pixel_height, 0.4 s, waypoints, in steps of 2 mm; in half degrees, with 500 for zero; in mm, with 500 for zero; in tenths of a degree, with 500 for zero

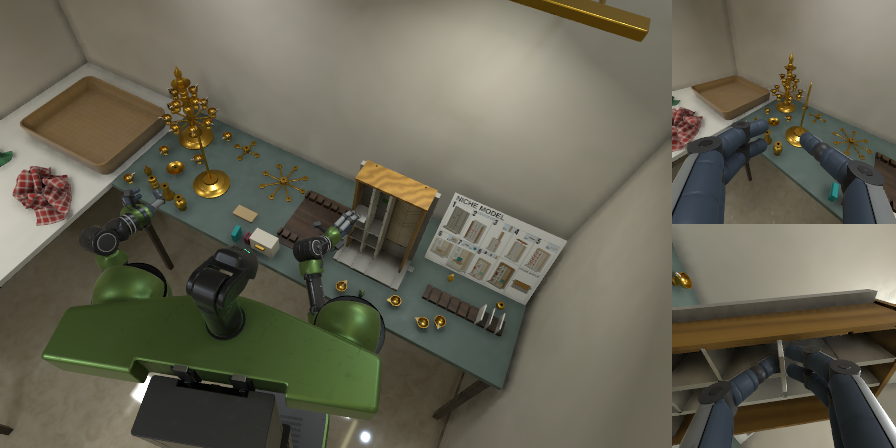R 143 1210 847, 68 -9 73, -6 -100 -6, 6, tips 0 -14 145, 12 9 146, -12 9 146. L -514 1054 797, -12 35 93, 99 0 13, 34, tips 0 26 145, 12 -25 147, -12 -25 146. Base. Camera 2276, 5 83 56, 100 -6 0

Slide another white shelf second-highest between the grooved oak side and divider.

R353224528500500500504t500500500i500504500m500504500 L145193610500500500499t500500500i500500500m500500500 B500500500
